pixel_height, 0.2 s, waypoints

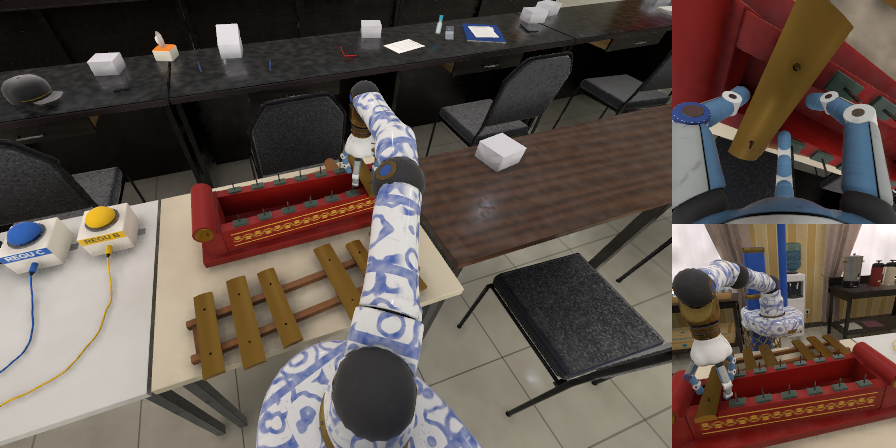R 69 623 752, -1 100 0, -95 -1 -30, 66, tips 0 -51 147, 31 18 146, -31 18 146. Base. Camera 755, 0 75 66, 100 0 0

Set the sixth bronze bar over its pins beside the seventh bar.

R358169150500500500512t500495500i510505500m490505500 B500500500
